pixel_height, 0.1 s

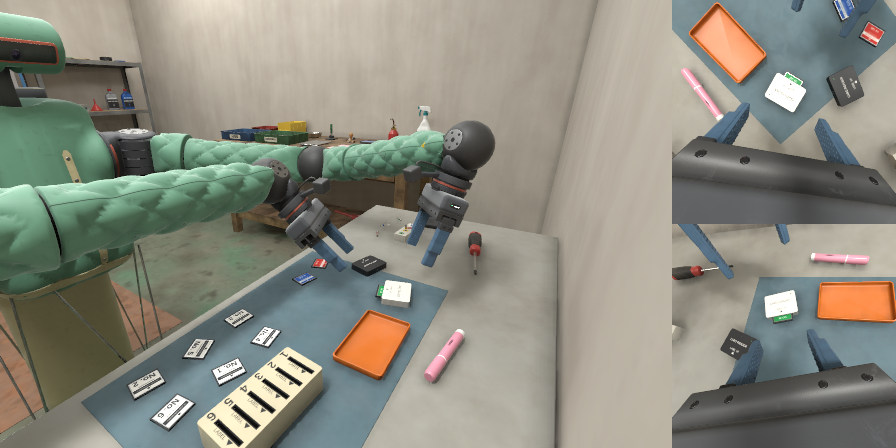R 10 306 582, 69 72 -13, -22 3 -98, 62. L 162 286 568, -34 94 -8, -5 6 100, 92. Camera 393, -1 38 93, 100 1 0

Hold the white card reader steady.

R350260072498503503500 L421260088506524509500
